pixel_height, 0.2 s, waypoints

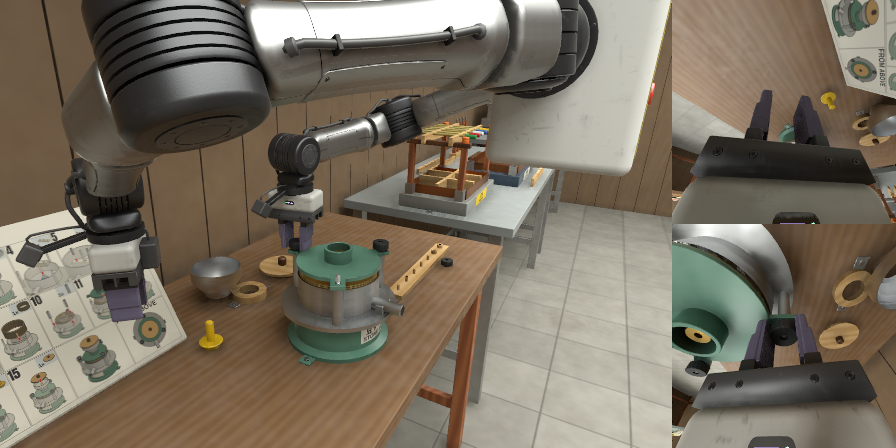R -75 327 815, 0 100 0, -94 0 35, 29. L -287 317 546, 0 100 0, -24 0 97, 30. Base. Camera 505, 0 34 94, 100 -1 0

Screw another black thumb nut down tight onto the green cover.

R295240178500500501515 L128303189 B500500500
